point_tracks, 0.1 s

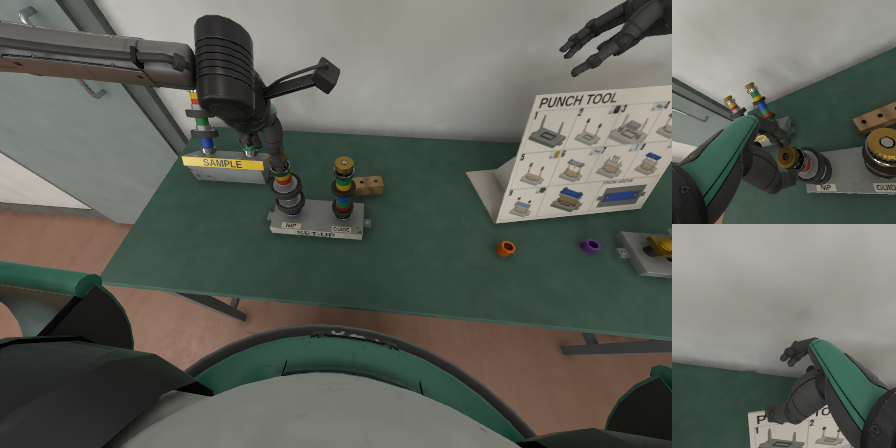R 465 -322 434, -47 32 82, 30 -81 49, 70, tips 15 4 124, 24 89 125, 6 89 125, -10 40 66, -21 40 59. L -114 -130 432, 2 52 85, 28 82 -51, 38, tips 15 -20 125, 24 -73 126, 7 -73 126, -10 -40 66, -21 -39 60. Base. Head 8 55. Camera 523, -1 -52 -85
0: (683.3, -17.8, 0.335)
1: (580.4, 67.8, 0.411)
2: (570.0, 46.9, 0.456)
3: (0.015, 0.004, 0.124)
4: (0.024, 0.089, 0.125)
5: (0.006, 0.089, 0.125)
6: (-0.010, 0.040, 0.066)
7: (-0.021, 0.040, 0.059)
10: (256.0, 92.3, 0.330)
11: (278.3, 166.1, 0.417)
12: (273.9, 146.0, 0.447)
13: (0.015, -0.020, 0.125)
14: (0.024, -0.073, 0.126)
15: (0.007, -0.073, 0.126)
16: (-0.010, -0.040, 0.066)
17: (-0.021, -0.039, 0.060)
base: (0.000, 0.000, 0.000)
head: (0.136, 0.955)

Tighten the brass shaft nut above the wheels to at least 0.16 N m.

0: (683.5, -18.0, 0.335)
1: (580.6, 67.6, 0.411)
2: (570.1, 46.7, 0.456)
4: (0.024, 0.090, 0.125)
6: (-0.010, 0.041, 0.065)
7: (-0.022, 0.040, 0.058)
10: (257.0, 92.6, 0.330)
11: (285.5, 163.3, 0.422)
12: (267.3, 148.5, 0.444)
14: (0.024, -0.074, 0.126)
